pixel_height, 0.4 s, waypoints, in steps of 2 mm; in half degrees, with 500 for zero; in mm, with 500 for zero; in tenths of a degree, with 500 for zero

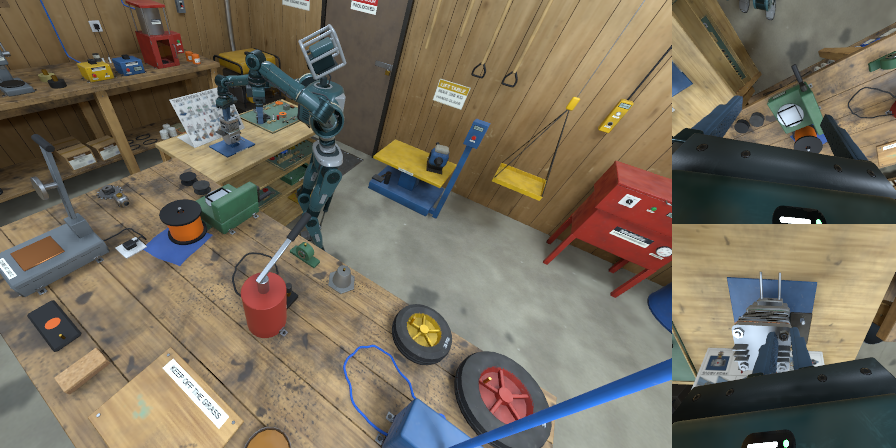R -577 805 1689, 0 100 -1, -33 -1 -95, 19. L -266 536 1186, 0 100 0, 26 0 -97, 110. Base. Camera 1887, 8 69 72, 99 -12 0

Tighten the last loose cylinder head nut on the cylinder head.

R226117540500500500481 L259114676 B500500500
